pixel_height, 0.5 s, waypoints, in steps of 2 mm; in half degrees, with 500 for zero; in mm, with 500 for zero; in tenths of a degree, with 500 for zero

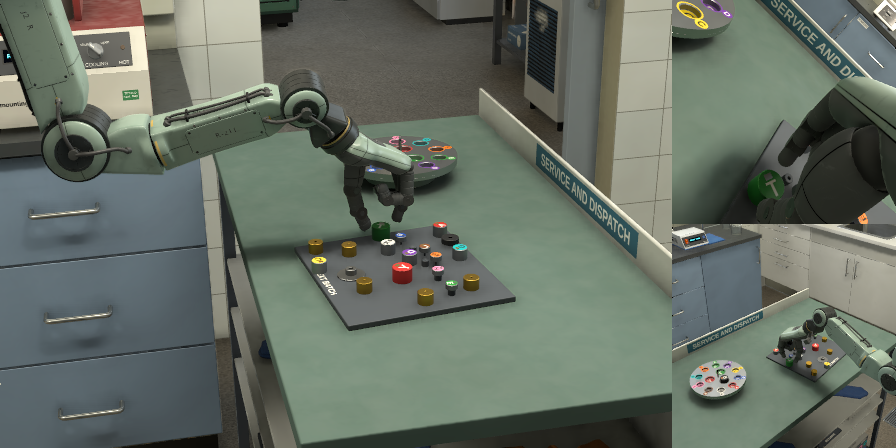R 52 711 1681, 4 100 2, 92 -5 39, 22, tips 20 28 149, 20 85 150, 8 52 89, -13 48 79. Base. Camera 1640, -1 39 92, 100 3 0

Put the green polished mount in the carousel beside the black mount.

R380222459500498500501t500500500i500500500m500500500r500501499 B500500500
